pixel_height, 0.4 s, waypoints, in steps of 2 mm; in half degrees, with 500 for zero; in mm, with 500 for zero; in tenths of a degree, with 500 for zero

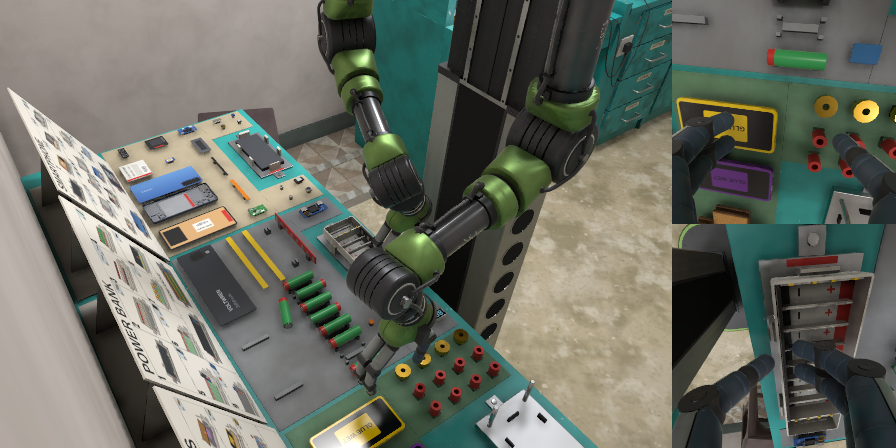R 130 817 829, -17 98 9, -81 -9 -58, 16, tips 0 -17 145, 12 16 147, -12 16 146. L 106 787 525, -10 99 -8, 82 13 55, 88, tips 0 53 145, 12 -52 146, -12 -52 146. Base. Camera 1670, 1 67 74, 100 -2 0

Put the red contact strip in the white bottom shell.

R324226435493501488499t500499500i500500500m500500500 L392368441500500500501t500501500i500500500m500499500 B500500500
